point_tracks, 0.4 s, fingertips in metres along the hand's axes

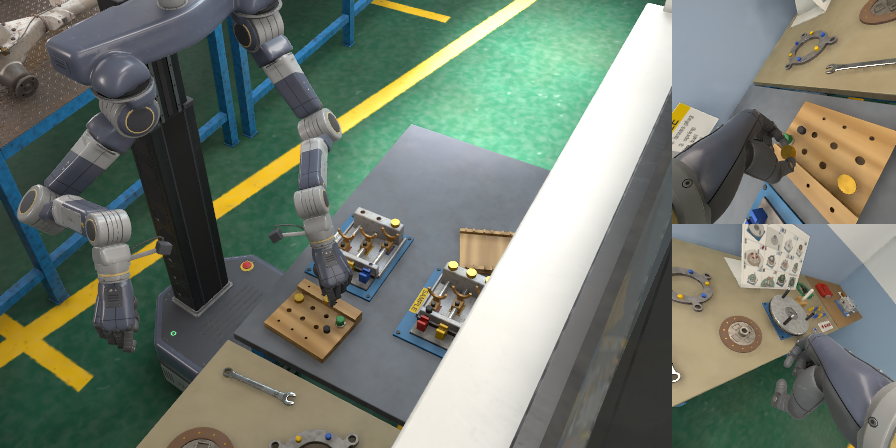R -407 232 1380, 2 70 71, 9 71 -70, 10, tips 18 29 106, 18 65 108, 6 43 74, -10 40 66, -21 39 59. L -19 174 1628, 2 70 71, -41 -64 64, 8, tips 15 -30 124, 16 -64 125, 6 -43 67, -10 -40 60, -21 -40 54. Base. Camera 1358, -2 -70 -71
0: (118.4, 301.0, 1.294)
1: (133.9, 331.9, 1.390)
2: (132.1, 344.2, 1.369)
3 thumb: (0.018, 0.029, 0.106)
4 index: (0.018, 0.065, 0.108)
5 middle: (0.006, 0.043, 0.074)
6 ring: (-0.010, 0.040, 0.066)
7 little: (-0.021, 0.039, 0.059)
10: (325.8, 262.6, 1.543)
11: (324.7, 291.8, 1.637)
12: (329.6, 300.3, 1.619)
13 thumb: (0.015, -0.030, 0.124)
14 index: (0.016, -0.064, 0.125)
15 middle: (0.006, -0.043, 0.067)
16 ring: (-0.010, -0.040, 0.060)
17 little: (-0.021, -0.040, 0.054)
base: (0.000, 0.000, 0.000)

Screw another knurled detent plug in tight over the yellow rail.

0: (118.5, 300.6, 1.294)
1: (134.0, 331.5, 1.390)
2: (132.2, 344.0, 1.369)
5 middle: (0.006, 0.043, 0.073)
10: (342.6, 229.9, 1.579)
11: (340.8, 261.7, 1.671)
12: (345.4, 266.8, 1.659)
13 thumb: (0.016, -0.043, 0.120)
14 index: (0.017, -0.051, 0.121)
15 middle: (0.006, -0.044, 0.064)
16 ring: (-0.010, -0.041, 0.057)
17 little: (-0.021, -0.041, 0.052)
